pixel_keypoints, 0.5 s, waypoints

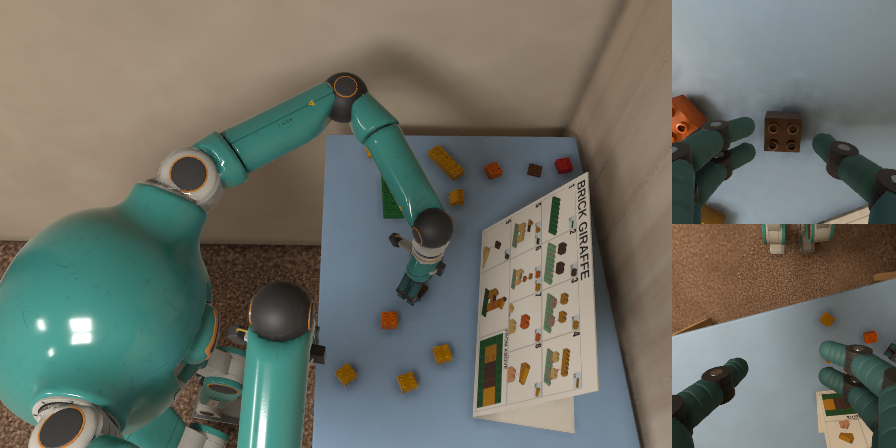R -56 219 917, 2 51 86, 22 -84 49, 55, tips 0 -37 145, 12 35 146, -12 35 146. L 176 127 1337, 1 51 86, 65 -66 38, 45, tips 0 31 145, 12 -31 146, -12 -30 147. Base. Camera 1253, -2 -51 -86

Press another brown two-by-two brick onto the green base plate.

R454682500453765499467686501t500499500i500500500m500500500 L587554510588582506575604511t500490500i500508500m500510500 B500500500
